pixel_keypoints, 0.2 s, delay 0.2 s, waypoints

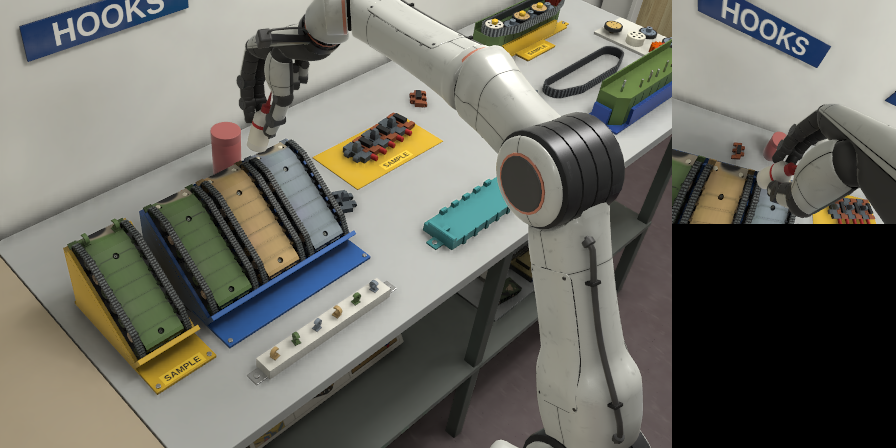R -117 -171 1273, -19 79 59, -51 -59 63, 26, tips 22 43 177, 34 90 178, 9 91 177, -14 60 80, -31 59 73. Camera 1773, 6 -74 -67

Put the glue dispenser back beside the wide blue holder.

R374247490369355495364339489t501512497i499494498m500495498r500500500l501500500
